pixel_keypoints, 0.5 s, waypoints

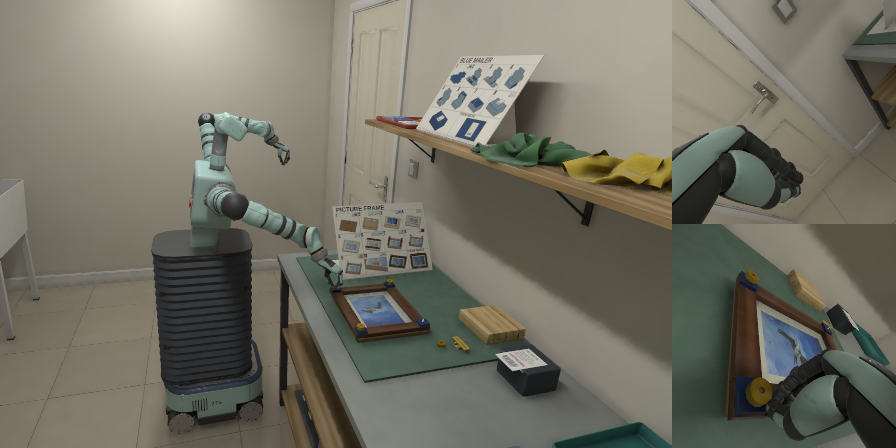R -11 227 1608, -5 95 32, 91 17 -37, 0, tips 18 37 101, 18 45 103, 4 43 101. L -278 -322 2360, -4 94 33, -96 5 -27, 0, tips 12 -36 104, 20 -41 105, 6 -43 105. Base. Camera 1635, 5 -94 -33

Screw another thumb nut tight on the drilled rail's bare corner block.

R498538496491582498502585494t495485504i502512503m501513505 L447374500t500497499i499502500m500502499 B500500500
